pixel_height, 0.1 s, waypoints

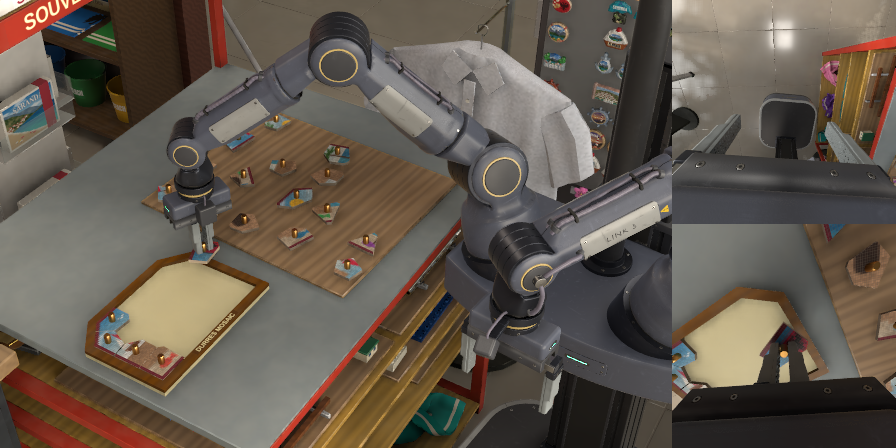R -259 1198 1410, 0 100 0, 85 0 53, 10. L 216 1045 935, 0 100 0, -78 0 62, 110. Base. Camera 1281, -1 63 77, 100 1 0

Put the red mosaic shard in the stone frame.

R187249083500509501490 L506381236 B500500501
